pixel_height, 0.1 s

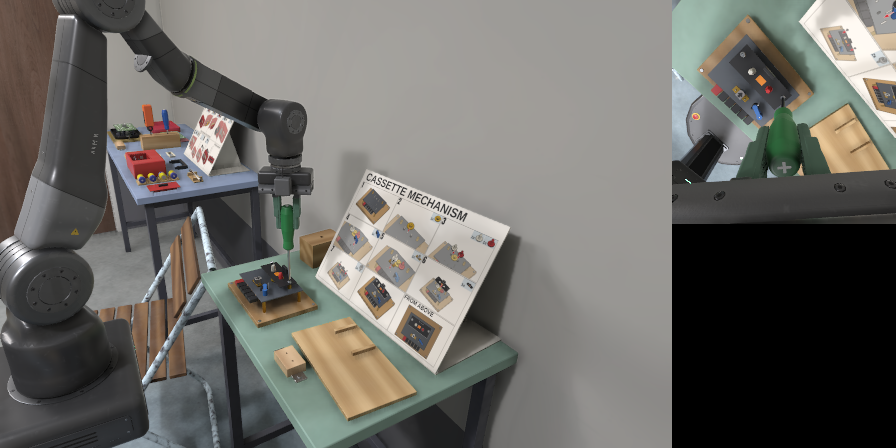R -98 395 919, 1 100 -1, 100 -2 -9, 27. Camera 607, 1 40 92, 100 -2 0

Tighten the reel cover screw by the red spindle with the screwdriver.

R287223209500502499489
